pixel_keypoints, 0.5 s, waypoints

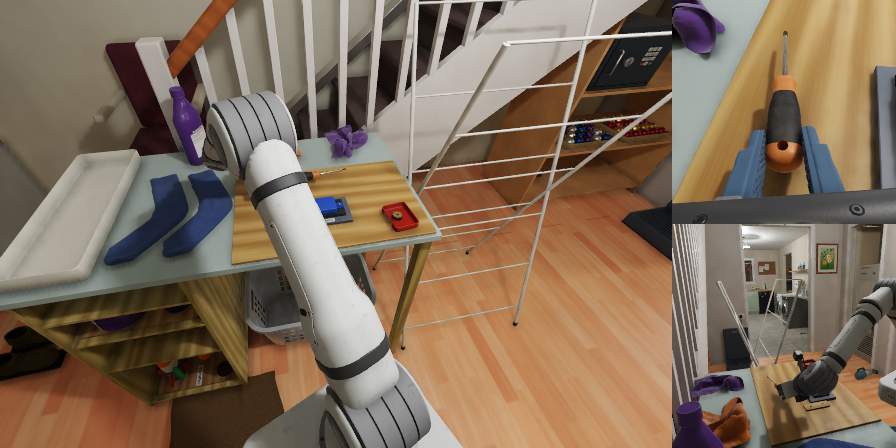R -120 -136 873, 73 15 67, 46 62 -64, 27. Camera 567, 0 -71 -70

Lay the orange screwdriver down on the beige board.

R422416508456428504461438511
